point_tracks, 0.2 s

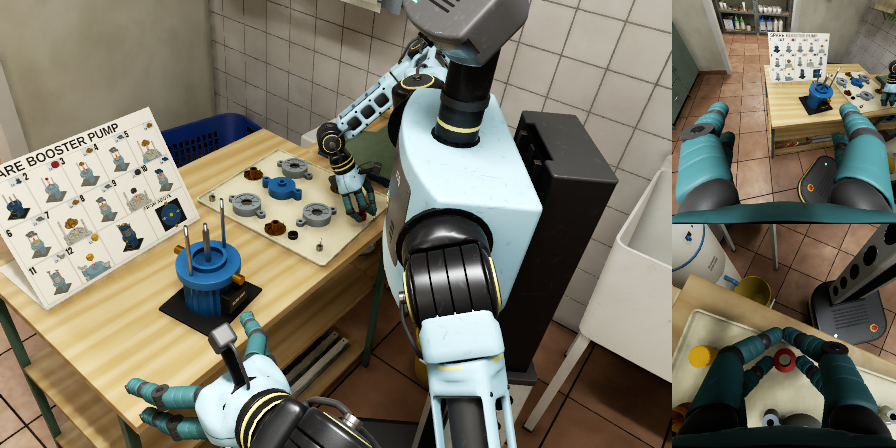R 79 -33 1414, 41 78 47, -24 59 -77, 0, tips 19 -8 130, 19 5 131, -19 21 131, -19 -19 131. L -142 151 577, -59 -14 79, 76 -42 50, 112, tips 19 66 131, 19 -66 131, -19 -66 131, -19 66 131. Base. Camera 1670, 8 -78 -62
0: (346.5, 172.4, 1.357)
1: (365.9, 208.2, 1.421)
2: (364.4, 212.6, 1.406)
3: (0.019, -0.008, 0.130)
4: (0.019, 0.005, 0.131)
5: (-0.019, 0.021, 0.131)
6: (-0.019, -0.019, 0.131)
10: (255.7, 412.3, 0.482)
11: (253.3, 333.1, 0.609)
12: (143.6, 401.6, 0.544)
13: (0.019, 0.066, 0.131)
14: (0.019, -0.066, 0.131)
15: (-0.019, -0.066, 0.131)
16: (-0.019, 0.066, 0.131)
base: (0.000, 0.000, 0.000)

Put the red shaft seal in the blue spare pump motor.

0: (339.8, 160.2, 1.310)
1: (360.1, 195.8, 1.381)
2: (359.6, 200.3, 1.365)
3: (0.019, -0.006, 0.129)
4: (0.019, 0.001, 0.129)
5: (-0.019, 0.016, 0.130)
6: (-0.019, -0.014, 0.129)
10: (256.7, 412.6, 0.481)
11: (254.0, 333.2, 0.609)
12: (144.3, 401.8, 0.544)
